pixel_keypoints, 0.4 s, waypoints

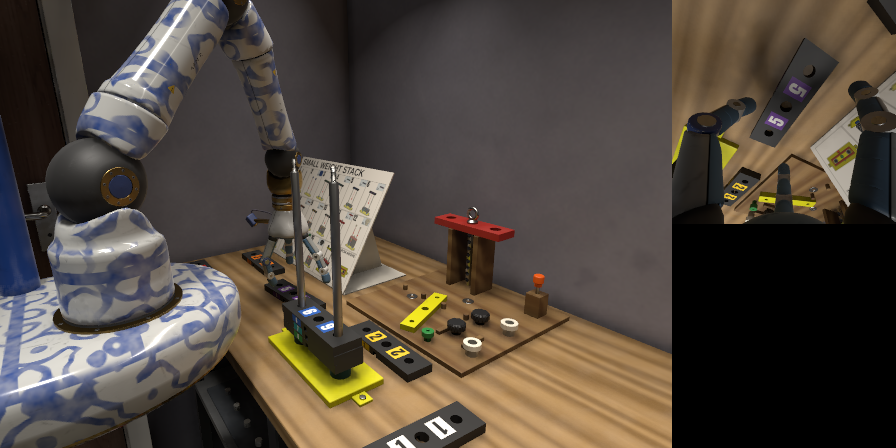R -99 108 951, 3 96 28, 79 -20 58, 126, tips 0 -44 150, 72 42 145, -73 42 146. Base. Camera 431, -3 -96 -28

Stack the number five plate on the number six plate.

R452529517428618520480591514t500510495i500500500m500500500
